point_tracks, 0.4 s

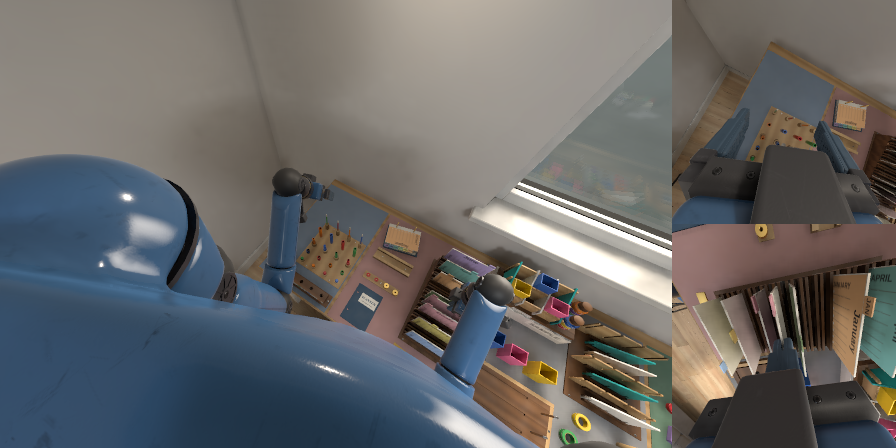R 384 274 736, 0 51 86, 55 -72 43, 2. L -65 -106 779, 24 -1 97, 95 22 -23, 94. Base. Camera 1695, 0 -52 -86
0: (471.0, 298.4, 0.633)
1: (450.9, 309.5, 0.731)
2: (453.1, 303.7, 0.740)
10: (303.2, 187.7, 0.663)
11: (331.8, 195.7, 0.766)
12: (301.4, 189.5, 0.792)
base: (0.000, 0.000, 0.000)

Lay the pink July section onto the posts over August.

0: (465.8, 286.9, 0.614)
1: (436.4, 292.8, 0.719)
2: (439.2, 288.0, 0.727)
10: (303.1, 187.7, 0.663)
11: (331.8, 195.7, 0.766)
12: (301.4, 189.5, 0.792)
